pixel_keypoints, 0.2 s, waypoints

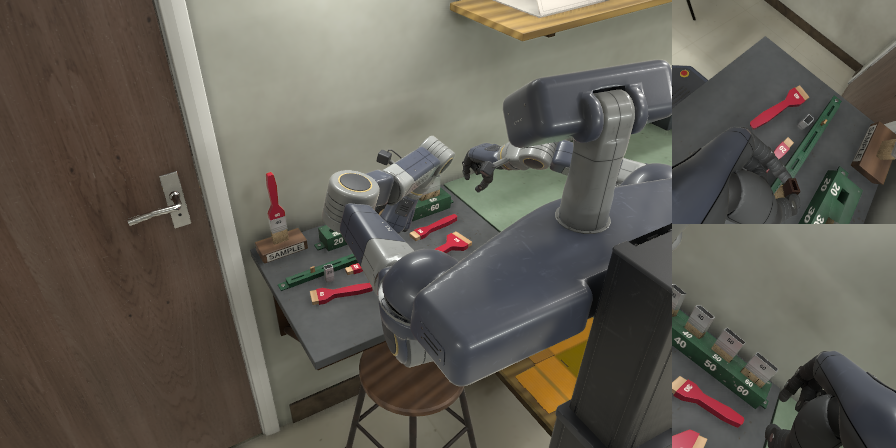R 338 -105 1427, -7 61 79, -50 -71 50, 15, tips 15 26 124, 15 69 125, 6 43 74, -10 40 66, -22 39 59. L 84 -6 1394, -46 18 87, 18 -94 29, 5, tips 15 -33 124, 16 -60 126, 7 -45 63, -10 -43 56, -22 -41 51. Base. Camera 959, -7 -80 -60

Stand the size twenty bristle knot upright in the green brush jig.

R649383500641443499630426501t500500500i500500500m500501500r500500500l500500500 L554480506528485506526496507t501489496i502510496m500500501r500500500l501501501 B500500500
